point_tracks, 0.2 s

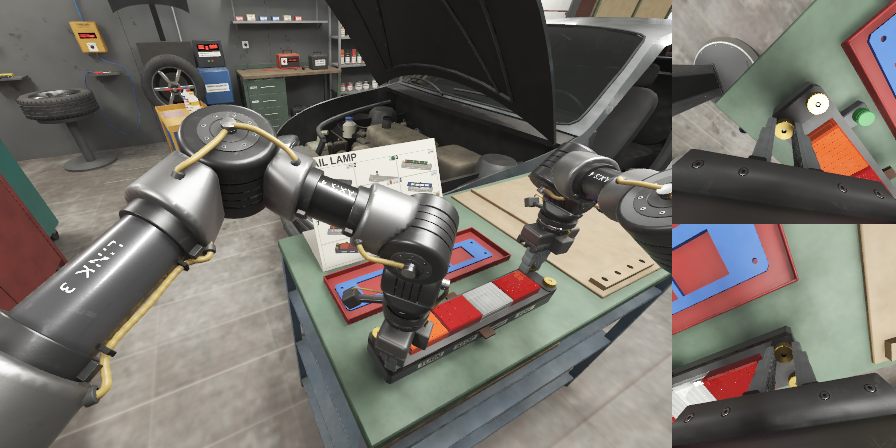R 475 103 692, 0 81 59, 96 -16 22, 23. L 105 237 508, 0 81 59, 49 -51 71, 23. Base. Camera 556, 0 -81 -59
0: (551.4, 225.6, 0.621)
1: (522.0, 266.6, 0.687)
2: (536.2, 263.3, 0.696)
10: (402.8, 313.6, 0.437)
11: (397.4, 345.4, 0.523)
12: (389.2, 365.4, 0.493)
base: (0.000, 0.000, 0.000)

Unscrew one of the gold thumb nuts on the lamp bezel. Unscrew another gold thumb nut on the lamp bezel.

0: (551.2, 225.2, 0.621)
1: (528.1, 266.9, 0.685)
2: (530.1, 262.5, 0.698)
10: (402.7, 313.6, 0.437)
11: (392.1, 349.8, 0.516)
12: (394.7, 360.6, 0.500)
